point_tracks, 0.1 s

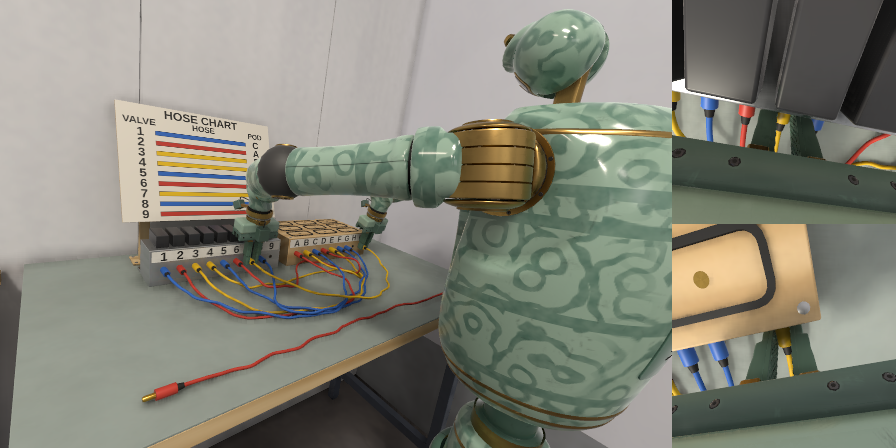R 100 79 1202, -31 86 41, 75 -5 66, 15. L -237 99 901, -25 91 34, 74 -4 67, 15. Base. Camera 378, 15 -96 -23
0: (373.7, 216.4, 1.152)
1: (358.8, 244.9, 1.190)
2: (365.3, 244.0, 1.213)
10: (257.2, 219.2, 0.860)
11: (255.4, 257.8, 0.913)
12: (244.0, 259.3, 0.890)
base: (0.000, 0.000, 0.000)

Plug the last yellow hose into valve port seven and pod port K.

0: (373.8, 216.4, 1.152)
1: (357.5, 245.0, 1.185)
2: (366.6, 243.8, 1.217)
10: (257.3, 219.1, 0.860)
11: (257.9, 257.4, 0.917)
12: (241.8, 259.5, 0.885)
